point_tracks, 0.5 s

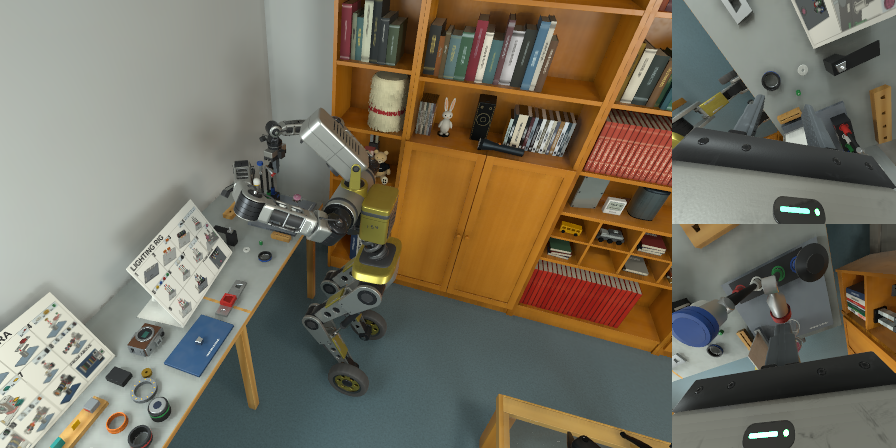R -282 -255 1895, -3 78 62, 48 -53 70, 0. L -356 -43 1621, -3 78 62, -50 -55 67, 53. Base. Camera 1227, 3 -78 -62
0: (273.9, 146.2, 1.820)
1: (274.2, 170.0, 1.888)
2: (276.7, 168.2, 1.902)
10: (243.9, 187.5, 1.546)
11: (244.0, 207.6, 1.645)
12: (250.3, 217.2, 1.597)
base: (0.000, 0.000, 0.000)

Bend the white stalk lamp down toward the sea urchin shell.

0: (265.8, 128.4, 1.760)
1: (266.5, 153.7, 1.827)
2: (268.8, 151.8, 1.842)
10: (243.9, 187.5, 1.546)
11: (244.0, 207.6, 1.645)
12: (250.3, 217.2, 1.596)
